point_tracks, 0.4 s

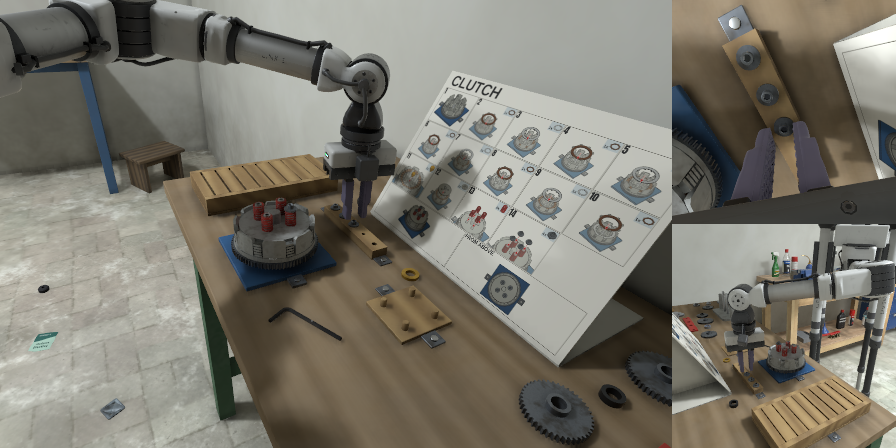R 33 -24 721, -6 86 51, 95 -10 28, 18. Base. Camera 392, 5 -86 -51
0: (359.8, 144.6, 0.660)
1: (343.7, 210.6, 0.715)
2: (363.8, 208.6, 0.726)
base: (0.000, 0.000, 0.000)

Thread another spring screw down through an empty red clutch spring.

0: (359.3, 151.7, 0.666)
1: (343.3, 216.7, 0.722)
2: (363.2, 214.6, 0.732)
